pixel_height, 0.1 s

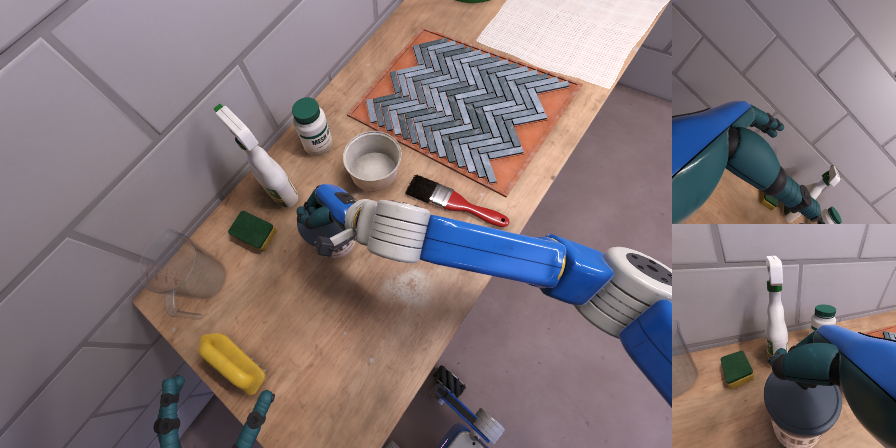R -143 543 225, -63 77 -14, -21 0 98, 0, tips 37 68 102, 20 41 68, 6 39 70. L -205 388 -41, 10 1 100, 100 0 -10, 96, tips 15 12 123, 21 -106 124, 4 -106 125. Camera 690, -16 91 38, 99 17 0

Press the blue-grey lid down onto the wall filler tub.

R309225146t498498501i500501496m500501494 L216394302500500500500
